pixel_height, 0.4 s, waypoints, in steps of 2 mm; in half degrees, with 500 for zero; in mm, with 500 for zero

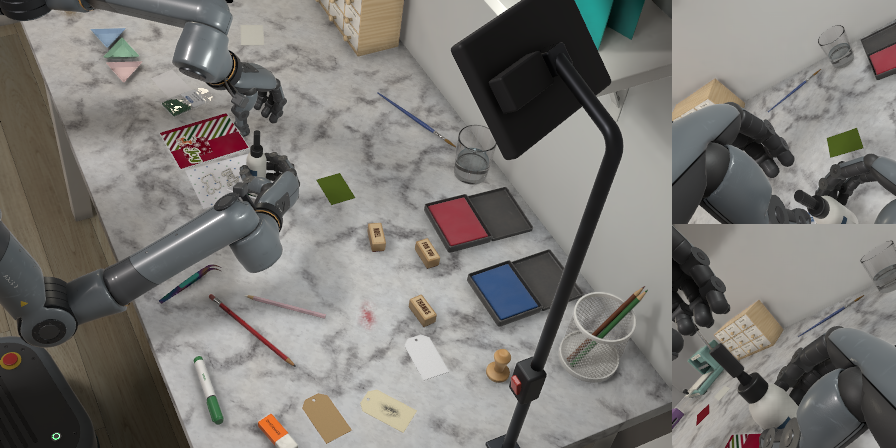R -72 1289 1287, -49 26 83, 86 0 50, 30, tips 17 22 123, 25 68 125, 6 68 124, -14 65 121. L -73 1179 1287, -1 100 0, -70 0 -71, 41, tips 17 -18 123, 26 -75 124, 6 -76 124, -15 -76 121. Camera 2213, 4 74 67, 100 -5 0

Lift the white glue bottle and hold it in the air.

R258165462500500500485t502523494i499488497m500494498r500496499 L256133502503500502487t500494500i500507500m500509500r500510500
